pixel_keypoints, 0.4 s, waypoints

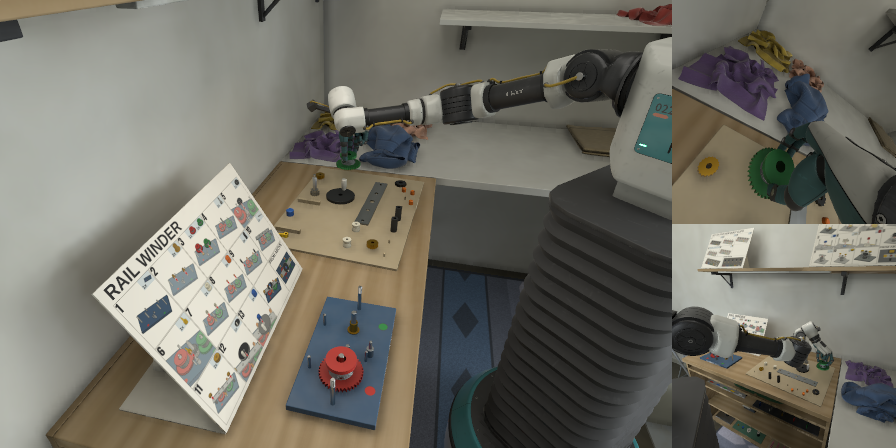R 42 -224 1353, -1 84 55, 39 -50 77, 44, tips 15 15 124, 24 74 125, 6 73 125, -10 40 60, -21 40 54. Base. Camera 642, 0 -84 -54

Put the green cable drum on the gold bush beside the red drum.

R513325488509385491515377484t502531492i498483496m500484495r500501498l500501498 B500500500
